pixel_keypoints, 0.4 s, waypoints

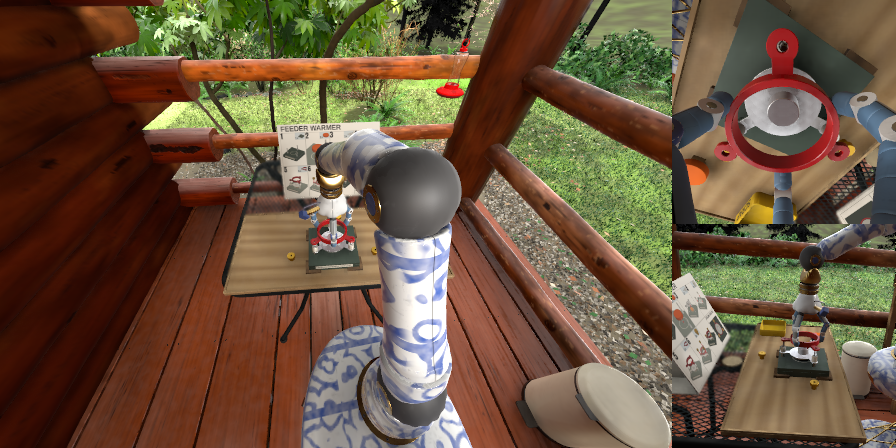R -12 16 712, 0 68 74, -9 -73 67, 91, tips 0 -56 147, 47 26 147, -45 25 147. Camera 1378, 0 -69 -73

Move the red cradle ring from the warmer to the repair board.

R475459457478521467477486457t500508500i486493499m514493499
